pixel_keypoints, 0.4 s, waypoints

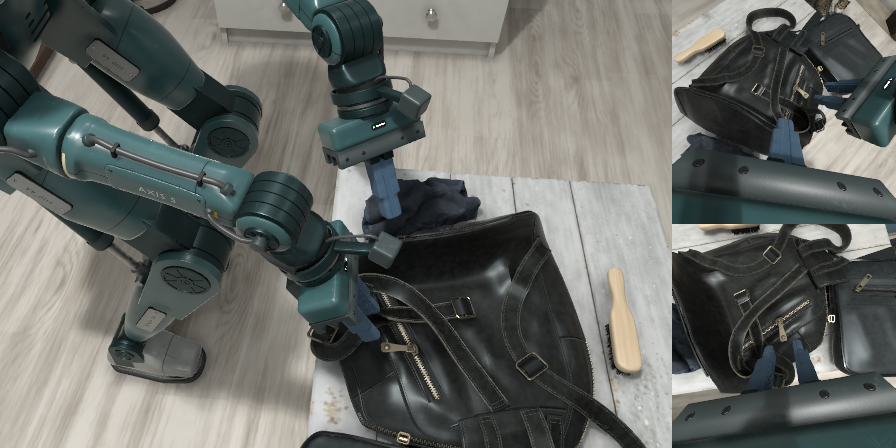R 38 112 700, 46 60 66, -4 75 -66, 26. L 65 -21 718, 26 89 38, -88 37 -28, 0. Camera 1185, 0 -61 -80

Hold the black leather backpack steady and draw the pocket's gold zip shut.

R482575532 L528356530
